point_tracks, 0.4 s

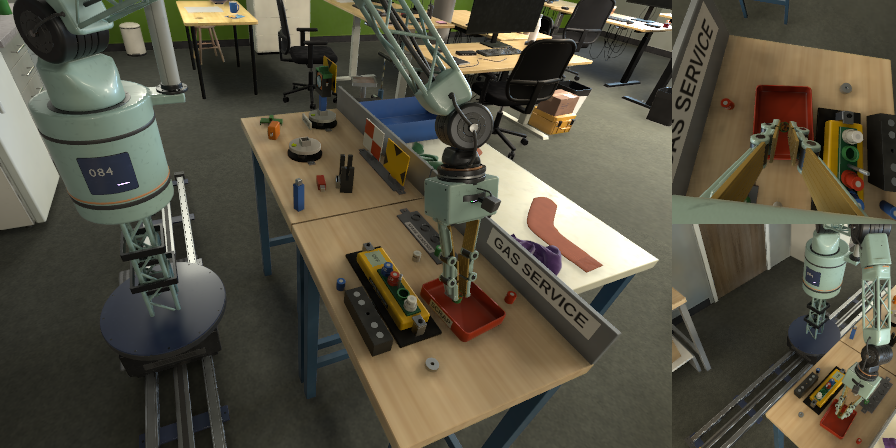R 263 135 809, 8 94 33, -93 19 -32, 17. Camera 646, 5 -78 -62
0: (458.2, 233.6, 0.770)
1: (463.6, 283.3, 0.816)
2: (449.3, 287.5, 0.803)

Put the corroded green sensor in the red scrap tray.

0: (456.0, 237.7, 0.777)
1: (458.6, 287.6, 0.820)
2: (451.0, 289.9, 0.814)
